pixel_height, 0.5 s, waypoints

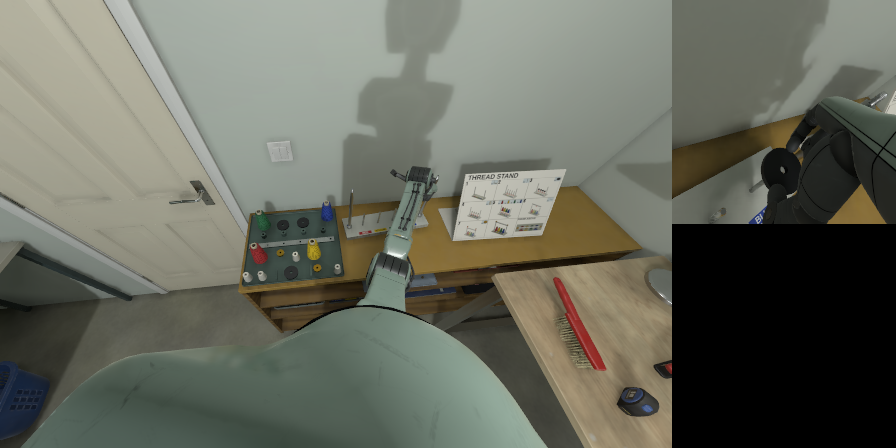R 336 724 653, -5 100 4, 75 1 66, 31, tips 20 22 134, 21 90 135, 8 54 75, -13 51 68. Base. Head 24 54. Camera 865, 0 81 59, 100 0 0

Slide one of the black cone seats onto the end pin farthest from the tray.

R409207091501500499485t501510497i501491498m500500500r500500500 B500500500
